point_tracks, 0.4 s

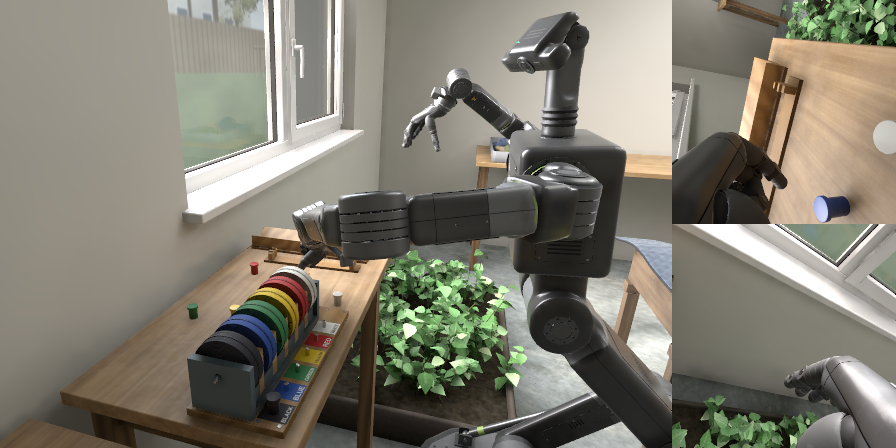R 275 -252 1435, -1 95 33, -75 -22 62, 96, tips 15 -12 123, 21 106 124, 4 106 125, -13 107 122, -28 104 102. L -75 110 1100, -48 68 55, -53 27 -81, 31, tips 15 -15 124, 15 -78 125, 6 -44 74, -10 -40 66, -21 -39 60. Base. Camera 534, 1 -94 -33
0: (422.9, 106.6, 1.396)
1: (436.3, 147.0, 1.399)
2: (404.9, 142.9, 1.471)
3: (0.015, -0.012, 0.123)
4: (0.021, 0.106, 0.124)
5: (0.004, 0.106, 0.125)
6: (-0.013, 0.107, 0.122)
7: (-0.028, 0.104, 0.102)
10: (327.8, 234.9, 1.035)
11: (298.6, 271.0, 1.080)
12: (310.6, 263.7, 1.121)
13: (0.015, -0.015, 0.124)
14: (0.015, -0.078, 0.125)
15: (0.006, -0.044, 0.074)
16: (-0.010, -0.040, 0.066)
17: (-0.021, -0.039, 0.060)
base: (0.000, 0.000, 0.000)

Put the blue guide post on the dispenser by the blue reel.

0: (423.0, 106.6, 1.396)
1: (436.3, 147.0, 1.399)
2: (404.9, 142.9, 1.471)
10: (327.6, 240.6, 1.039)
11: (299.1, 276.0, 1.086)
12: (309.9, 269.2, 1.123)
13: (0.015, -0.019, 0.124)
14: (0.015, -0.074, 0.125)
16: (-0.010, -0.040, 0.065)
17: (-0.021, -0.039, 0.059)
